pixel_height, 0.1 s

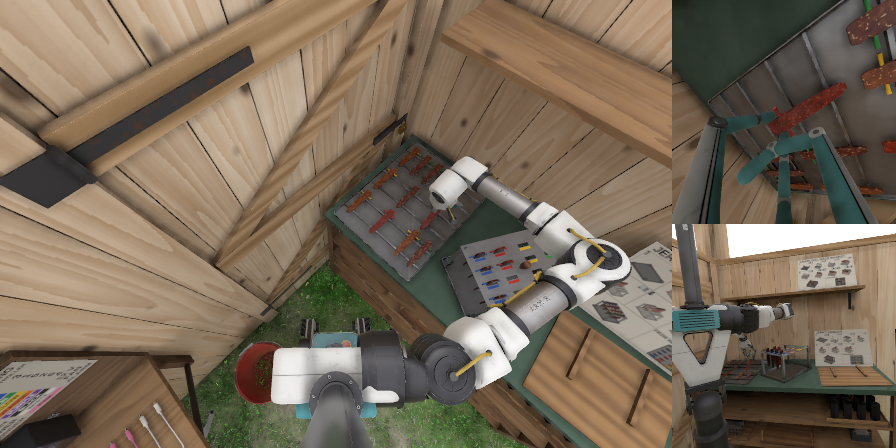R 389 961 510, 27 92 29, -94 19 28, 45, tips 0 -22 200, -38 -22 122, -17 10 200. Base. Camera 1034, -1 91 41, 100 1 0

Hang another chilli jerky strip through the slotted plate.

R441203131501494500496t500503499i500500500m502497499 B500500500
